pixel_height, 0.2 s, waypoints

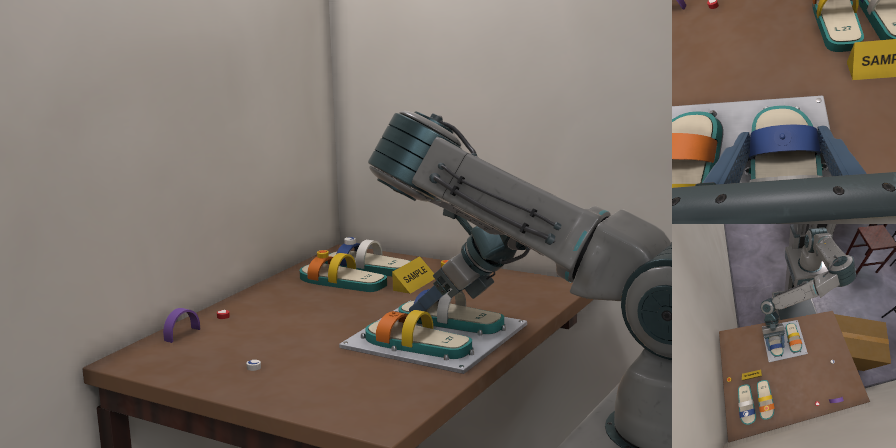R 125 630 1730, -60 70 39, 54 -1 84, 70. Base. Camera 665, -1 27 96, 100 5 0

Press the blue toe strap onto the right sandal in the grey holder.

R429310019498500498490 B500500500
